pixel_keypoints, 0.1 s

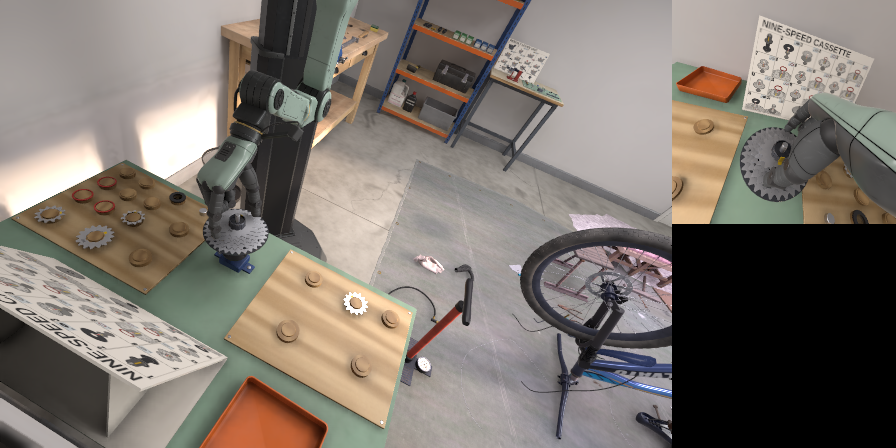R -210 -10 655, -2 83 56, -59 44 -67, 56, tips 19 6 151, 19 110 151, 8 53 85, -13 49 75. Base. Camera 637, 26 -68 -68

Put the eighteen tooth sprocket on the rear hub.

R391413500418477511381508488t500482498i501514498m500500504r500500505 B500500500
